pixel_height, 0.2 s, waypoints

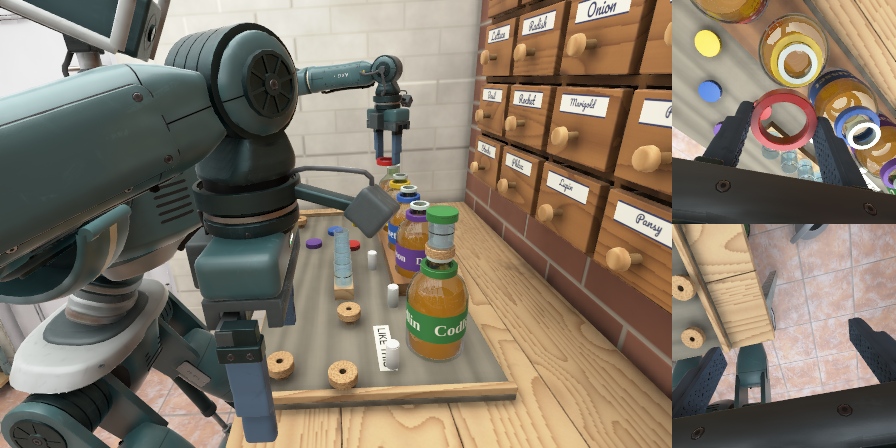R -62 209 228, 0 100 0, 0 0 -100, 110. L 122 196 911, 1 100 0, 54 0 -84, 54. Base. Camera 443, -2 38 93, 100 5 0

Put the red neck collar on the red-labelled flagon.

R274357233 L389151250501502501497 B500500500
